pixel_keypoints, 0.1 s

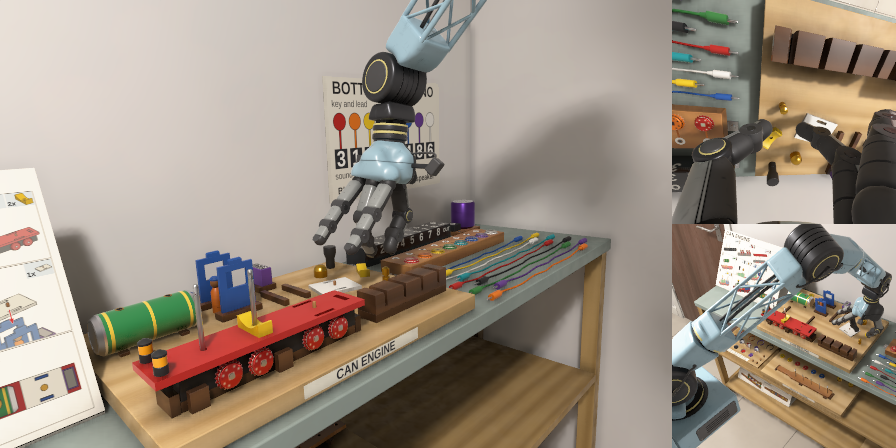R 79 33 795, -7 99 11, -66 4 -75, 32, tips 0 -28 176, 30 118 163, 0 27 178, -30 124 157. Camera 280, -6 -98 -19

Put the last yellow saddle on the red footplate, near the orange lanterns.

R546426516545524532531530502t500489500i500506494m500510500r500499501
